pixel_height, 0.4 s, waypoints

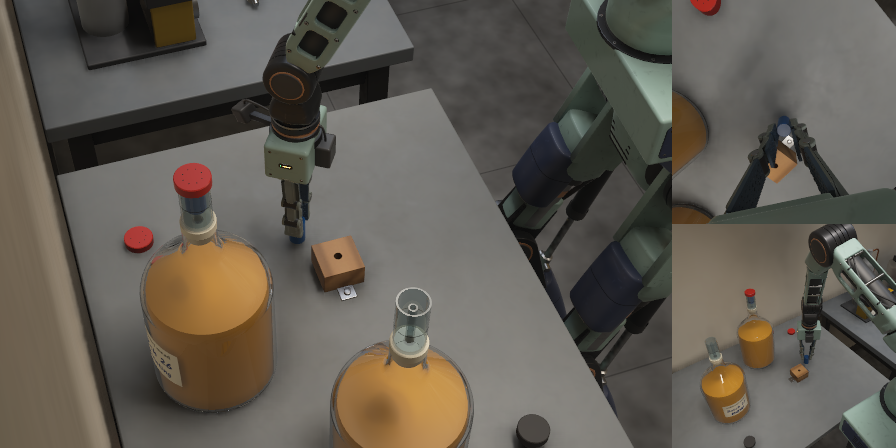R -40 1228 1017, 0 100 -1, 26 1 96, 22. Base. Camera 1286, 1 77 63, 100 -1 0

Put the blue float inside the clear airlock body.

R305188160500500500496 B500500500
